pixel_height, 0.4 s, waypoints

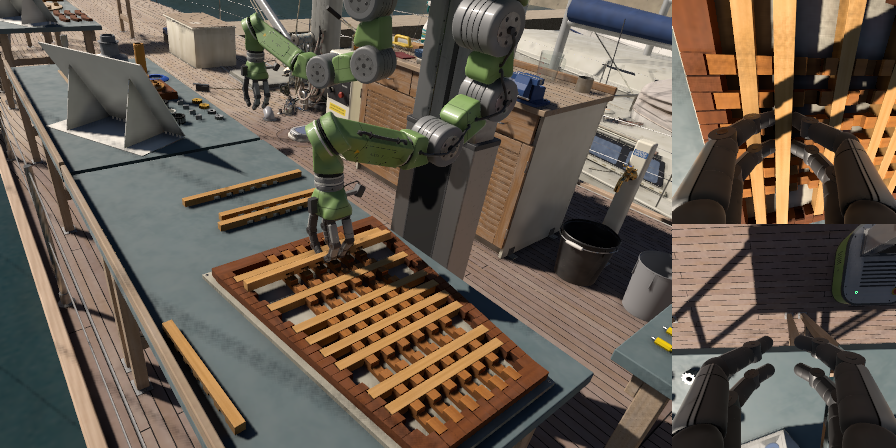R -242 548 1665, 0 100 0, 58 0 -81, 23, tips 18 -19 146, 18 19 146, -18 19 146, -18 -19 146. L 32 590 843, 9 99 -11, 57 -14 -81, 11, tips 18 13 146, 18 -15 146, -18 -14 146, -18 13 145. Base. Camera 633, 4 52 85, 100 -7 0

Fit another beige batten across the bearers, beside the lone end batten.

R255103085500500500499t500500501i500500500m500500500r500500500 L329252037507500506489t500473485i500538476m500537477r500465479 B500500500
